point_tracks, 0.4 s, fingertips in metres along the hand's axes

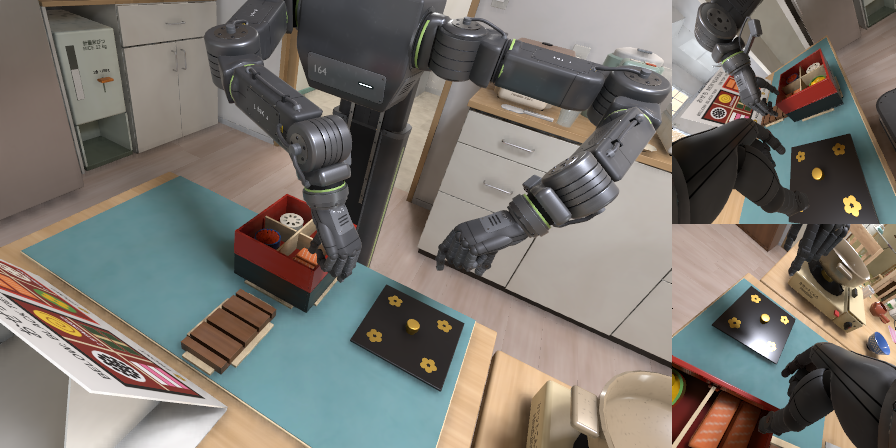R -14 61 637, -37 63 68, 69 68 -25, 39, tips 12 7 106, 14 73 107, 4 45 89, -9 35 78, -17 30 63. L 198 68 621, -17 79 59, 99 12 11, 34, tips 12 -7 105, 12 -72 105, 5 -36 63, -9 -34 55, -18 -33 50. Base. Camera 1281, 17 -79 -59
0: (356.5, 213.0, 0.555)
1: (314.2, 248.0, 0.644)
2: (338.9, 273.6, 0.629)
3 thumb: (0.012, 0.007, 0.106)
4 index: (0.014, 0.073, 0.107)
5 middle: (0.004, 0.045, 0.089)
6 ring: (-0.009, 0.035, 0.078)
7 little: (-0.017, 0.030, 0.063)
10: (489.5, 204.0, 0.551)
11: (475.7, 267.7, 0.624)
12: (443.3, 264.0, 0.618)
13 thumb: (0.012, -0.007, 0.105)
14 index: (0.012, -0.072, 0.105)
15 middle: (0.005, -0.036, 0.063)
16 ring: (-0.009, -0.034, 0.055)
17 little: (-0.018, -0.033, 0.050)
base: (0.000, 0.000, 0.000)

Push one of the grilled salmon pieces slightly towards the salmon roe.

0: (356.3, 212.8, 0.555)
1: (305.7, 239.3, 0.650)
2: (347.7, 282.7, 0.624)
3 thumb: (0.012, -0.011, 0.103)
4 index: (0.018, 0.088, 0.104)
5 middle: (0.004, 0.090, 0.105)
6 ring: (-0.011, 0.085, 0.103)
7 little: (-0.024, 0.087, 0.086)
